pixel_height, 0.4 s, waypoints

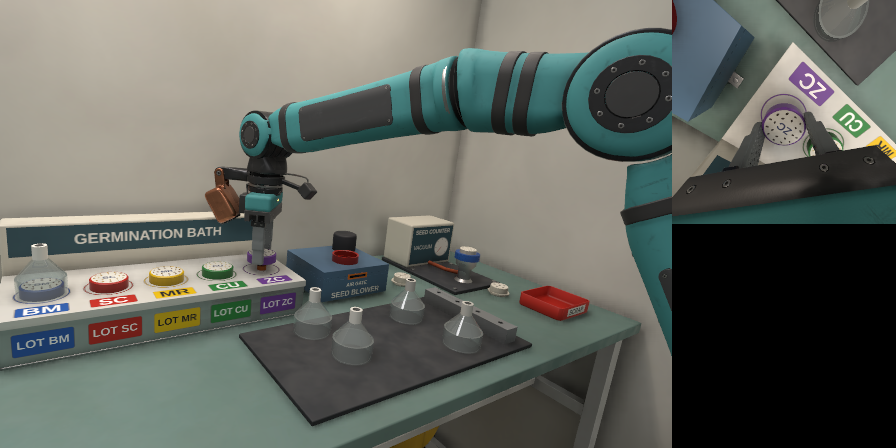R -120 251 791, 0 100 0, -7 0 -100, 55. Base. Camera 354, 2 22 97, 100 -9 0

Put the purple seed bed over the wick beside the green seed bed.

R261257093500500500494 B500500500
